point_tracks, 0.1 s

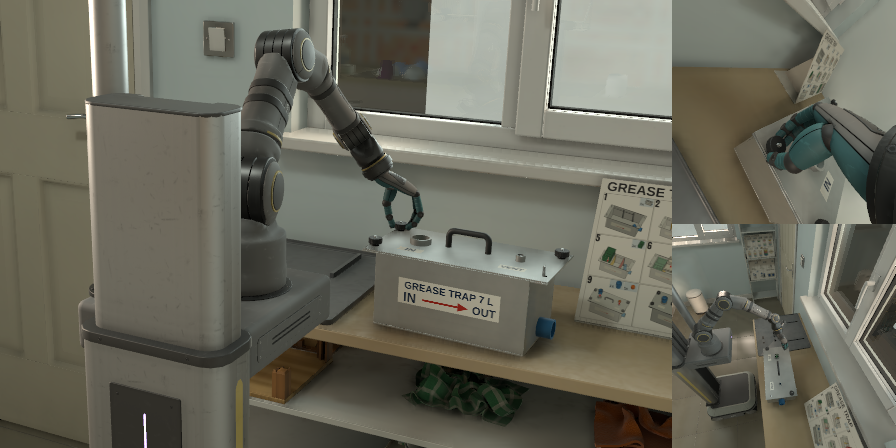R 133 -1 1900, -3 96 28, 100 5 -8, 20, tips 12 22 104, 17 56 105, 3 54 105. Base. Camera 692, 3 -96 -28
0: (403.4, 164.8, 1.865)
1: (390.5, 221.8, 1.901)
2: (410.4, 222.8, 1.898)
3: (0.012, 0.022, 0.104)
4: (0.017, 0.056, 0.105)
5: (0.003, 0.054, 0.105)
base: (0.000, 0.000, 0.000)

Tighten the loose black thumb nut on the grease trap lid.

0: (403.6, 164.1, 1.866)
1: (394.3, 221.2, 1.901)
2: (407.3, 221.9, 1.899)
3: (0.012, 0.024, 0.104)
4: (0.017, 0.055, 0.105)
5: (0.003, 0.054, 0.104)
